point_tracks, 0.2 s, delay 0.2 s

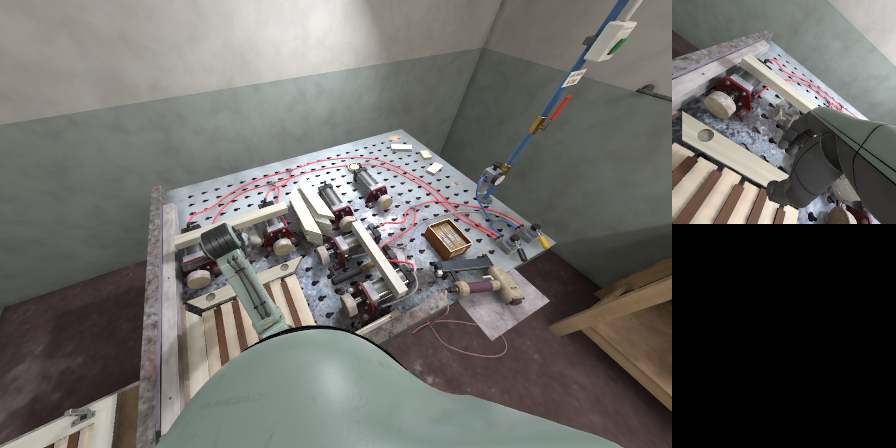R -322 140 761, 6 73 68, -39 -61 69, 55, tips 19 19 148, 30 93 150, 8 93 150, -13 49 80. Base. Head -15 50. Camera 1650, 0 -64 -77
0: (226.6, 240.1, 0.679)
1: (241.3, 272.6, 0.735)
2: (239.2, 256.4, 0.786)
3: (0.019, 0.019, 0.148)
4: (0.030, 0.093, 0.150)
5: (0.008, 0.093, 0.150)
6: (-0.013, 0.049, 0.080)
base: (0.000, 0.000, 0.000)
head: (-0.262, 0.874)

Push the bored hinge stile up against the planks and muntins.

0: (227.3, 240.1, 0.679)
1: (241.9, 272.5, 0.734)
2: (239.7, 256.3, 0.786)
3: (0.020, 0.019, 0.148)
4: (0.030, 0.092, 0.150)
6: (-0.013, 0.049, 0.079)
base: (0.045, 0.001, 0.066)
